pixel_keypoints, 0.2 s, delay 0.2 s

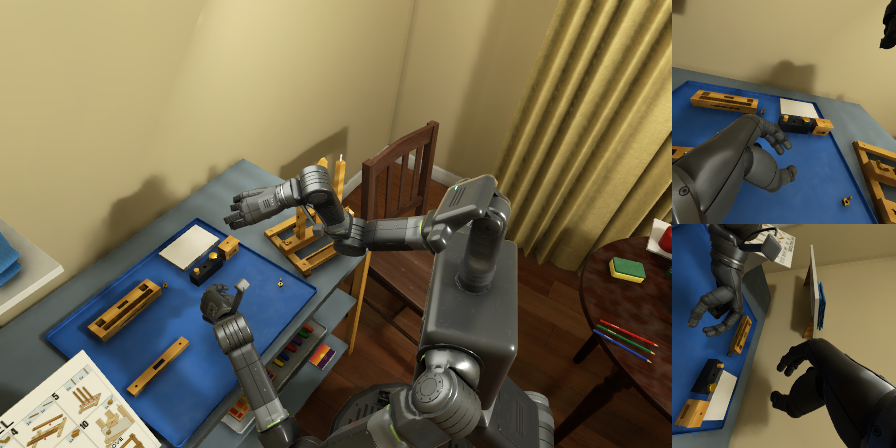R -235 -14 1176, -61 13 78, -71 34 -62, 30, tips 15 25 124, 24 70 126, 7 70 125, -10 40 66, -21 40 59. L -272 181 1236, 22 -6 97, 94 29 -19, 24, tips 15 -27 124, 24 -66 125, 6 -66 125, -10 -40 66, -21 -39 60. Base. Camera 1137, 7 -69 -72

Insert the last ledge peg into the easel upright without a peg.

R395500543391516543376523552t500503500i500495499m500495500r499500500l501499500 L373618500403606499386597500t500499500i500500500m500500500r500500500l500500500
